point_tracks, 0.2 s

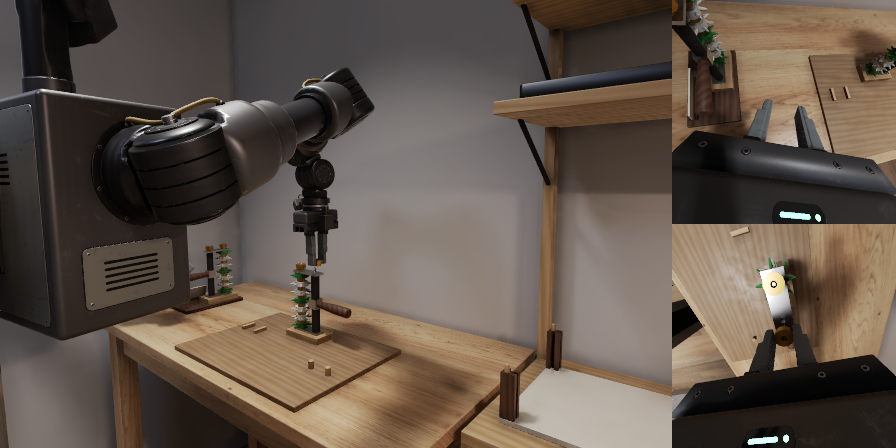R -47 87 1055, 2 99 11, 67 -9 73, 25. L -426 121 1238, 64 66 40, 47 9 -88, 33. Base. Camera 418, -2 -99 -11
0: (314.8, 209.9, 1.042)
1: (309.5, 260.1, 1.039)
2: (322.4, 257.2, 1.072)
10: (153.4, 238.3, 1.190)
11: (188.5, 266.8, 1.215)
12: (185.5, 263.6, 1.261)
base: (0.000, 0.000, 0.000)

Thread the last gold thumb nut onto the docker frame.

0: (313.3, 210.3, 1.047)
1: (309.4, 259.9, 1.046)
2: (319.6, 257.7, 1.073)
10: (153.3, 238.3, 1.189)
11: (188.5, 266.8, 1.214)
12: (185.4, 263.6, 1.261)
